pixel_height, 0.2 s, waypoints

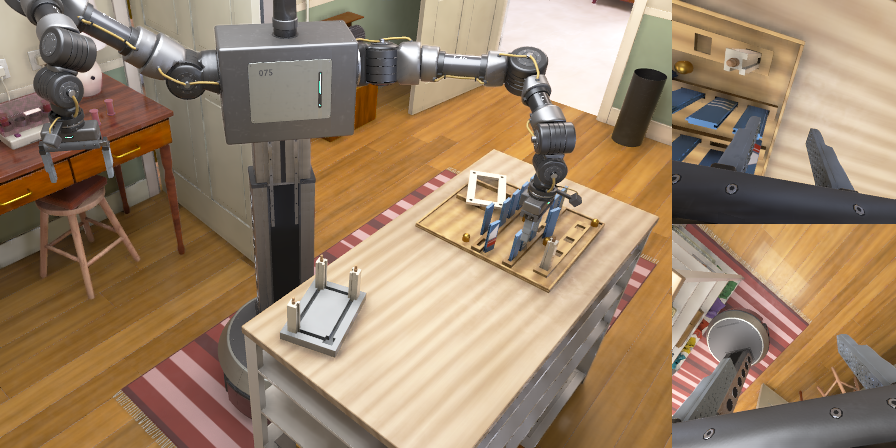R -547 745 1138, 0 100 0, -98 0 -21, 110. L 553 982 1272, -1 100 0, -61 0 -79, 51. Base. Camera 1141, 2 61 79, 100 -3 0

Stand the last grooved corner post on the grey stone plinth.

R081173396 L547229156499502499500 B500500500
